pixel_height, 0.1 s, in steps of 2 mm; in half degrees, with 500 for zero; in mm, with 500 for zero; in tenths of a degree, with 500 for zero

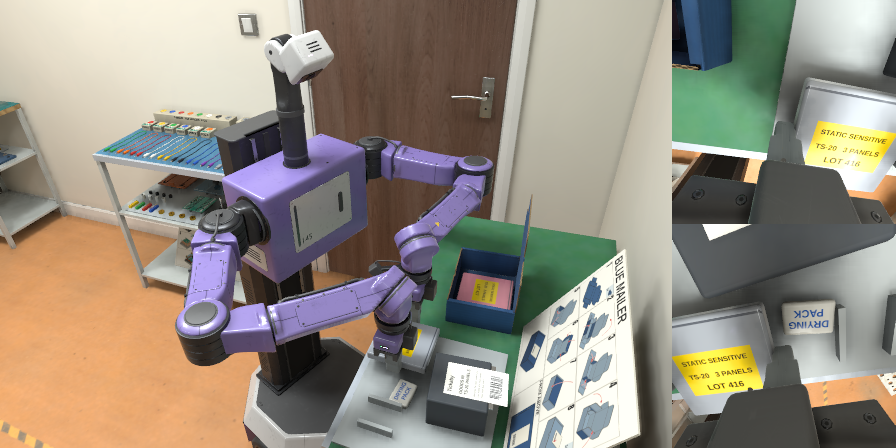R 65 809 688, 2 100 3, -41 4 -91, 0. L 122 809 817, -2 100 -3, -40 -3 -92, 0. Base. Camera 1641, -4 55 84, 100 7 0

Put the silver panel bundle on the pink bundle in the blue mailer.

R401339441501500499501 L418298441499500501501 B500500500
